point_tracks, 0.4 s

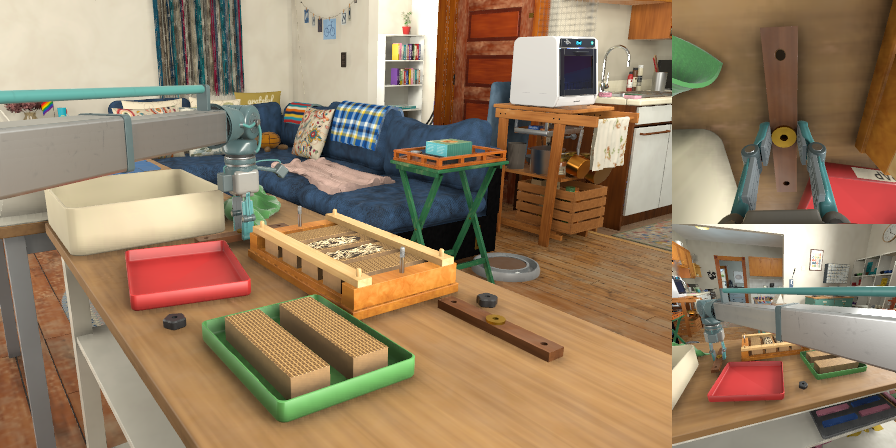R -196 13 1256, 1 96 27, 55 22 -80, 29. Camera 1179, 0 -96 -27
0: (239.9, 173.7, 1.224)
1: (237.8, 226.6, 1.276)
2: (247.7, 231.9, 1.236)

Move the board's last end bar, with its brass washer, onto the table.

0: (239.9, 178.6, 1.226)
1: (236.6, 230.5, 1.283)
2: (248.9, 237.4, 1.234)
